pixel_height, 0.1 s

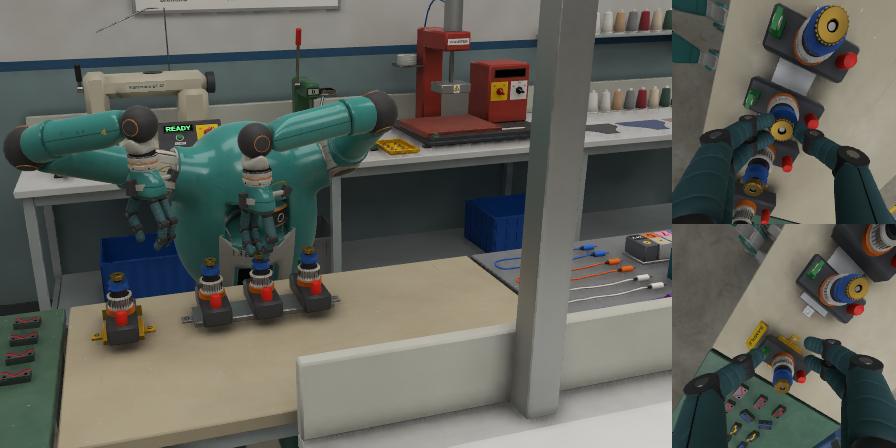R -383 508 1396, 0 100 0, 84 0 -54, 44, tips 0 -31 145, 12 30 146, -12 30 147. L -165 550 1426, 0 100 -1, 61 0 -79, 19, tips 0 18 145, 12 -18 147, -12 -18 146. Base. Camera 688, 0 33 95, 100 1 0

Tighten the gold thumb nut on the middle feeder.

R150237180500500500501t500500500i500500500m500500500 L259250138499555499485t500486494i500511496m500510497 B500500500
